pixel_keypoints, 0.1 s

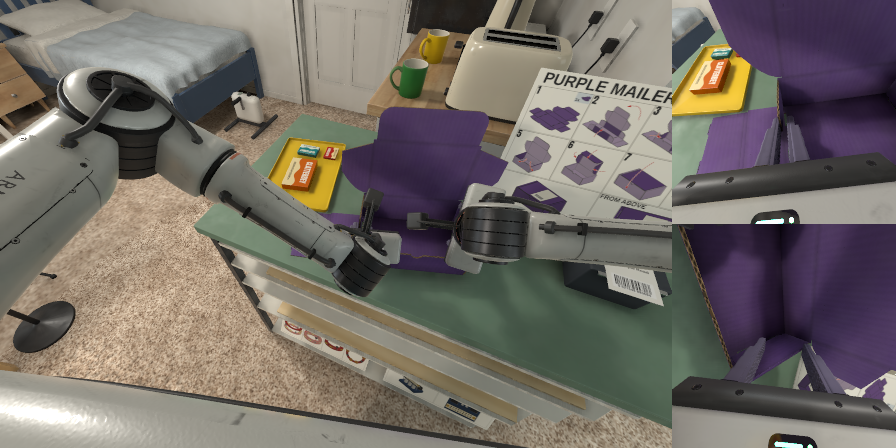R 253 4 552, 29 -2 96, 27 -96 -10, 67. L 56 10 602, 9 -17 98, 99 8 -8, 12. Base. Head 8 52. Camera 499, 0 -62 -79

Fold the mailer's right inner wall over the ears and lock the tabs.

R638499519622532507633477518 L520530533527515529510514528 B500500500
